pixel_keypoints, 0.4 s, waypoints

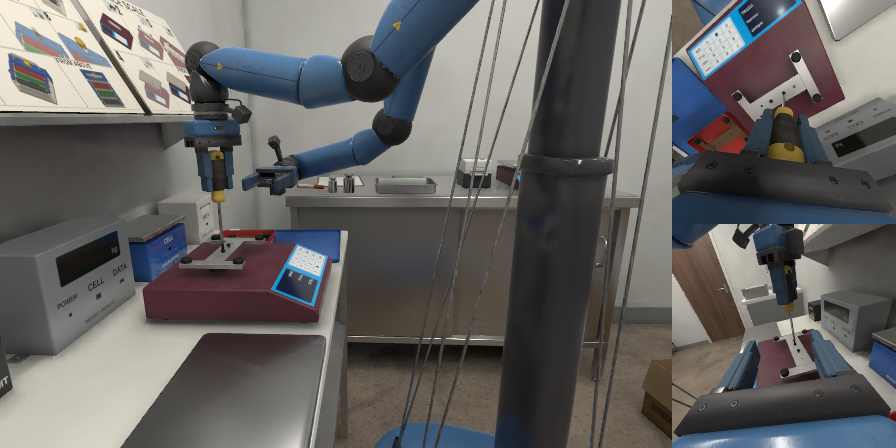R -176 -93 984, -24 30 -92, -97 -5 24, 70. L -234 -79 817, 2 97 25, -73 18 -66, 32. Base. Camera 363, -1 -97 -25

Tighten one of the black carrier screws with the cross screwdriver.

R444426501 L376348502377440524386441479 B500500500
